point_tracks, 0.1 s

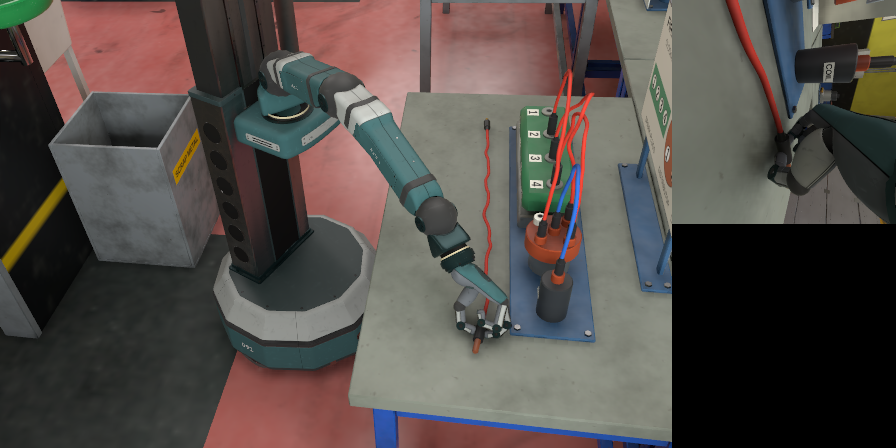R 262 211 1274, -17 99 4, 94 17 -30, 5, tips 18 32 105, 18 61 108, 7 44 70. Base. Camera 1029, -8 -74 -67
0: (489.5, 273.5, 1.269)
1: (471.2, 336.3, 1.278)
2: (484.9, 339.3, 1.271)
3: (0.018, 0.032, 0.105)
4: (0.018, 0.061, 0.108)
5: (0.007, 0.044, 0.070)
base: (0.000, 0.000, 0.000)

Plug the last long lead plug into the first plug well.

0: (489.5, 273.5, 1.269)
1: (472.6, 336.6, 1.277)
2: (483.5, 339.0, 1.271)
3: (0.019, 0.049, 0.097)
4: (0.022, 0.041, 0.096)
5: (0.007, 0.044, 0.068)
